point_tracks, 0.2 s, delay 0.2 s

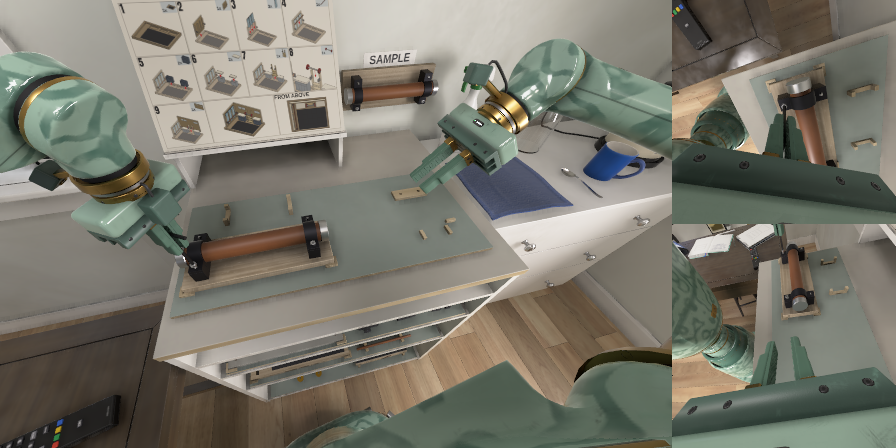R 147 -74 406, -71 61 35, -33 -72 61, 20. L -253 32 382, -1 64 77, 29 -73 62, 5. Base. Head -20 49. Camera 443, 0 -65 -76
0: (488.7, 125.1, 0.365)
1: (429.0, 186.3, 0.394)
2: (415.9, 171.6, 0.418)
10: (125.2, 185.5, 0.290)
11: (180.4, 237.4, 0.389)
12: (169.6, 249.6, 0.374)
base: (0.000, 0.000, 0.000)
head: (-0.352, 0.862)

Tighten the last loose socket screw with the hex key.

0: (488.7, 125.1, 0.365)
1: (428.9, 186.2, 0.394)
2: (415.8, 171.6, 0.418)
10: (124.4, 186.2, 0.291)
11: (181.5, 241.4, 0.386)
12: (167.7, 246.6, 0.379)
